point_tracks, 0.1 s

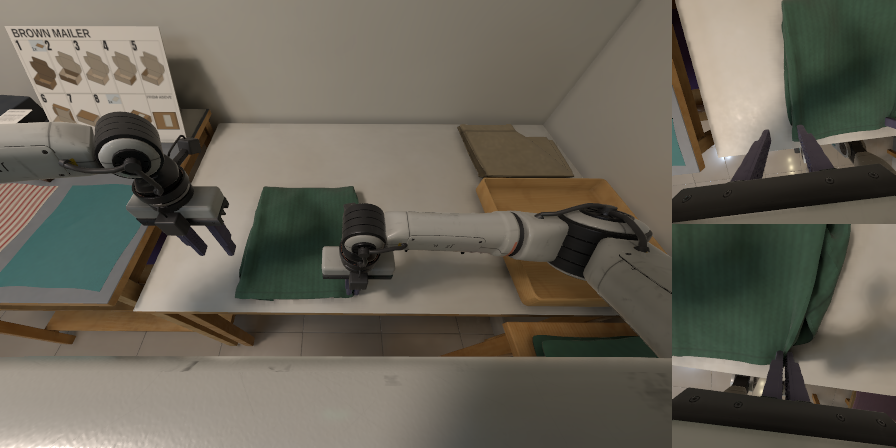R 39 151 573, 0 56 83, 100 1 0, 5. L -250 51 511, 0 56 83, 100 0 0, 49. Base. Head 0 56. Camera 1358, 0 -56 -83
0: (355.6, 266.8, 0.474)
1: (346.4, 287.6, 0.573)
2: (357.2, 287.7, 0.573)
10: (186.4, 213.0, 0.411)
11: (231.8, 247.3, 0.511)
12: (198.5, 247.3, 0.511)
base: (0.000, 0.000, 0.000)
head: (0.002, 0.979)

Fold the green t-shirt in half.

0: (354.6, 267.0, 0.476)
1: (345.5, 287.9, 0.575)
2: (356.6, 288.0, 0.575)
10: (186.3, 213.1, 0.411)
11: (231.7, 247.3, 0.511)
12: (198.4, 247.3, 0.511)
head: (0.003, 0.977)
